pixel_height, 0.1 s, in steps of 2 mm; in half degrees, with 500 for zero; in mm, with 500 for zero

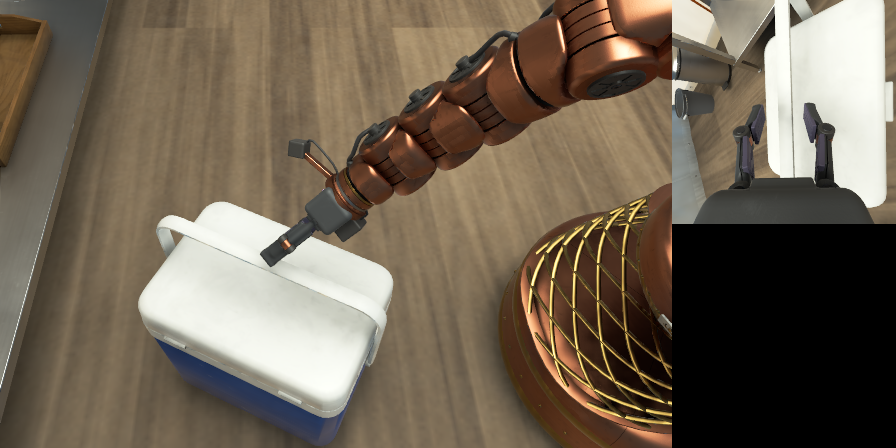R -44 660 406, -68 70 -20, 34 55 76, 51. Camera 1112, 5 82 56, 100 -5 0

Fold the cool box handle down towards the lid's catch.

R276262215500500500485
